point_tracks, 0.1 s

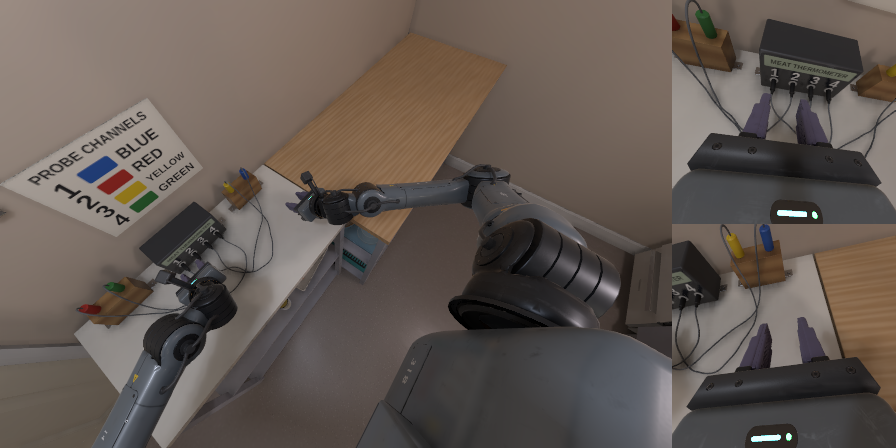R -131 -73 719, -66 -16 74, 58 -73 36, 38. L -383 129 605, -66 -18 73, 59 -73 36, 38. Base. Camera 722, 0 -44 -90
0: (316.5, 204.0, 0.631)
1: (288.3, 206.6, 0.709)
2: (300.1, 194.1, 0.729)
10: (203.5, 288.1, 0.517)
11: (201.7, 262.3, 0.615)
12: (184.2, 279.5, 0.594)
base: (0.000, 0.000, 0.000)

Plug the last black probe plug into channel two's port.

0: (316.5, 203.9, 0.630)
1: (288.4, 206.5, 0.709)
2: (300.1, 194.0, 0.729)
10: (199.1, 296.8, 0.490)
11: (198.6, 268.9, 0.589)
12: (180.3, 287.2, 0.569)
